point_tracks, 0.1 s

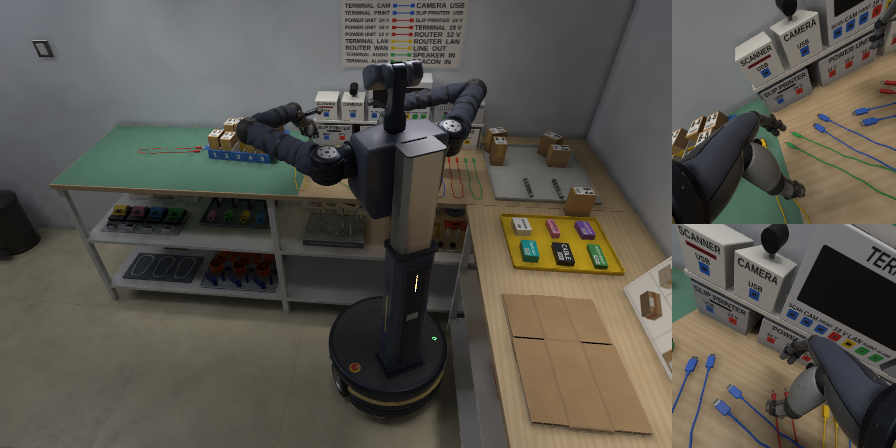R 197 -419 2021, -23 74 64, 10 -63 77, 67, tips 15 6 124, 24 88 126, 6 88 125, -10 40 66, -22 39 59. L -98 -373 1977, 25 77 58, -11 62 -78, 87, tips 15 4 124, 24 -98 125, 6 -97 126, -10 -40 66, -21 -40 59. Base. Camera 1091, -3 -78 -62
0: (386.0, 108.0, 1.945)
1: (377.8, 136.2, 1.988)
2: (378.3, 127.2, 2.055)
3: (0.015, 0.006, 0.124)
4: (0.024, 0.088, 0.126)
5: (0.006, 0.088, 0.125)
6: (-0.010, 0.040, 0.066)
7: (-0.022, 0.039, 0.059)
10: (305.3, 115.4, 1.907)
11: (311.3, 145.7, 1.936)
12: (314.9, 134.4, 2.018)
13: (0.015, 0.004, 0.124)
14: (0.024, -0.098, 0.125)
15: (0.006, -0.097, 0.126)
16: (-0.010, -0.040, 0.066)
17: (-0.021, -0.040, 0.059)
base: (0.000, 0.000, 0.000)

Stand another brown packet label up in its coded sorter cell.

0: (385.7, 108.0, 1.945)
1: (377.6, 136.2, 1.988)
2: (378.1, 127.2, 2.054)
5: (0.006, 0.087, 0.126)
7: (-0.021, 0.039, 0.059)
10: (304.8, 115.6, 1.906)
11: (310.9, 145.8, 1.935)
12: (314.5, 134.5, 2.018)
14: (0.024, -0.097, 0.125)
16: (-0.010, -0.040, 0.065)
17: (-0.021, -0.040, 0.060)
base: (0.000, 0.000, -0.036)
